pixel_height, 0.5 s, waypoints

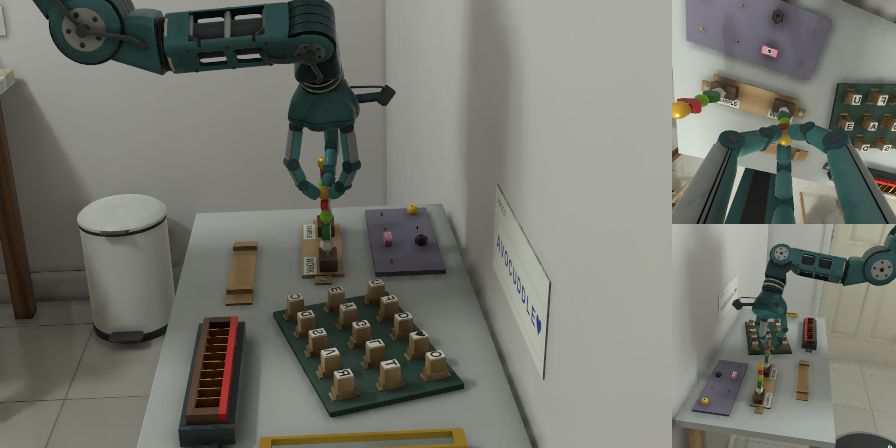R -27 474 1223, 0 100 0, -19 0 -98, 12, tips 0 -11 151, 12 7 152, -15 9 153. Base. Camera 601, -1 40 92, 100 3 0

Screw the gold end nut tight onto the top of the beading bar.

R324186126500513500489t500509495i485493492m519489489 B500500500
